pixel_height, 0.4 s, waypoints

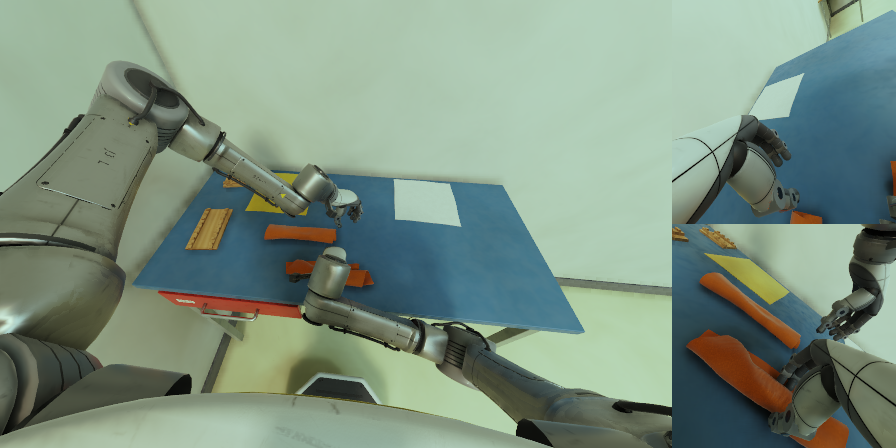R -16 644 335, 1 100 0, 10 0 99, 39, tips 14 23 134, 25 78 136, 6 78 135, -11 73 131. L 38 580 494, -1 100 -1, -84 -1 -54, 39, tips 14 -23 134, 25 -79 135, 6 -78 136, -12 -79 131. Base. Head 6 50. Camera 796, 0 77 64, 100 0 0

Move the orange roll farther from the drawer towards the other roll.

R317271151500496501495t500504499i500498500m500500500r500500500 L346220215t500500500i500501500m500500500r500500500 B500500500 E500500
